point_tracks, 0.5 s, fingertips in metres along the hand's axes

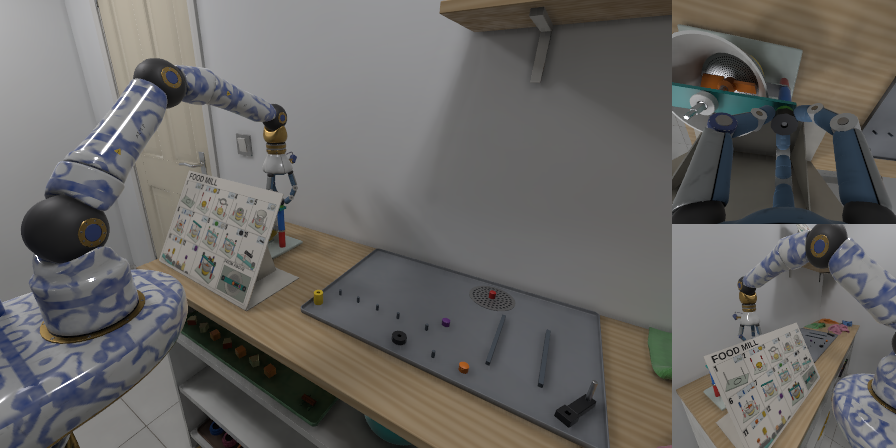R -180 -77 1039, 0 92 38, 57 32 -76, 26, tips 0 -20 146, 18 11 146, -20 10 146. Base. Camera 504, 0 -92 -38
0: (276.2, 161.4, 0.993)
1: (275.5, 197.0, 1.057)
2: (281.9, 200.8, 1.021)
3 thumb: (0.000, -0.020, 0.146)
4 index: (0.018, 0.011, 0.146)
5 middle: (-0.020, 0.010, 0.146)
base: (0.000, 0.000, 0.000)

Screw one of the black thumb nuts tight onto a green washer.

0: (276.2, 161.5, 0.993)
1: (280.7, 196.6, 1.062)
2: (276.6, 201.4, 1.017)
3 thumb: (0.000, -0.022, 0.146)
4 index: (0.020, 0.011, 0.146)
